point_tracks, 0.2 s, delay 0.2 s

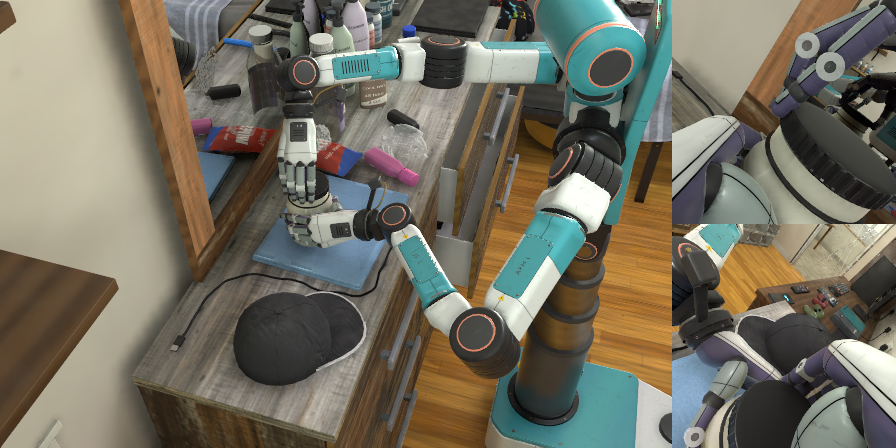R -55 -85 1470, 5 73 68, -4 68 -73, 80, tips 16 0 123, 22 95 122, 4 95 123, -13 90 119, -28 91 104. L -62 -32 1523, -49 -33 81, 85 -38 35, 90, tips 15 8 122, 21 -102 120, 4 -93 123, -12 -95 120, -28 -93 103. Camera 1995, -5 -73 -69
0: (303.8, 134.2, 1.388)
1: (309.9, 166.5, 1.507)
2: (306.7, 197.8, 1.434)
3: (0.016, 0.000, 0.123)
4: (0.022, 0.095, 0.122)
5: (0.004, 0.095, 0.123)
6: (-0.013, 0.090, 0.119)
7: (-0.028, 0.091, 0.104)
10: (333.2, 226.8, 1.426)
11: (328.1, 198.1, 1.542)
12: (283.2, 217.6, 1.503)
13: (0.015, 0.008, 0.122)
14: (0.021, -0.102, 0.120)
15: (0.004, -0.093, 0.123)
16: (-0.012, -0.095, 0.120)
17: (-0.028, -0.093, 0.103)

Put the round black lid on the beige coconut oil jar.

0: (303.9, 136.4, 1.391)
1: (309.8, 170.6, 1.504)
2: (307.1, 197.4, 1.442)
3: (0.016, 0.045, 0.115)
4: (0.020, 0.072, 0.123)
5: (0.006, 0.078, 0.122)
6: (-0.012, 0.086, 0.120)
7: (-0.028, 0.092, 0.103)
10: (333.1, 226.7, 1.426)
11: (325.2, 199.5, 1.540)
12: (286.3, 216.3, 1.506)
13: (0.012, -0.029, 0.121)
14: (0.021, -0.081, 0.124)
15: (0.004, -0.076, 0.122)
16: (-0.012, -0.087, 0.121)
